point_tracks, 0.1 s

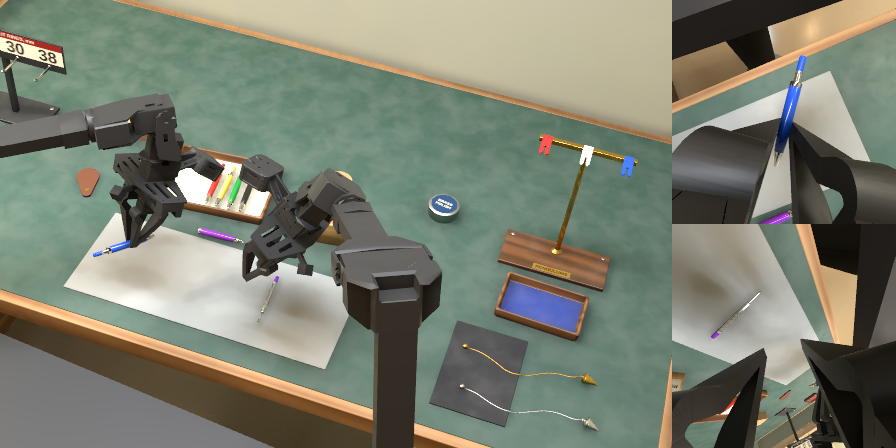R -115 63 1490, -57 53 63, -54 33 -77, 34. L -295 21 1536, -27 86 42, -58 -50 65, 9. Camera 1220, 6 -70 -72
0: (300.3, 222.2, 1.415)
1: (265.1, 260.4, 1.511)
2: (242.5, 274.1, 1.469)
10: (150.2, 164.9, 1.485)
11: (129.5, 232.3, 1.545)
12: (138.5, 242.5, 1.526)

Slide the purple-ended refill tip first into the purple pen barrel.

0: (298.8, 211.9, 1.429)
1: (264.1, 253.0, 1.523)
2: (250.7, 274.1, 1.480)
10: (148.6, 166.8, 1.483)
11: (123.4, 226.6, 1.553)
12: (128.3, 237.6, 1.536)
